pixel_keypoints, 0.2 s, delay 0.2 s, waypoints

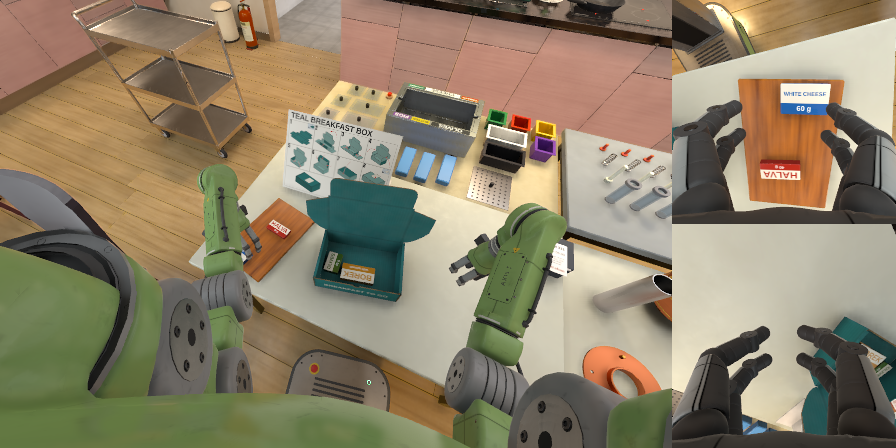R 359 136 709, -9 52 85, -94 23 -24, 30, tips 18 -23 147, 18 23 146, -18 23 146, -18 -23 146. L -303 64 829, -3 68 73, -79 -47 40, 94, tips 18 55 147, 18 -55 147, -18 -55 147, -18 55 147. Base. Camera 1613, 0 -53 -85

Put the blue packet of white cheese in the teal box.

R654545500637568501620577498t500500500i500500500m500500500r500501500 L385502505386516516411546524t500501500i500500500m500499500r500500500 B500500500
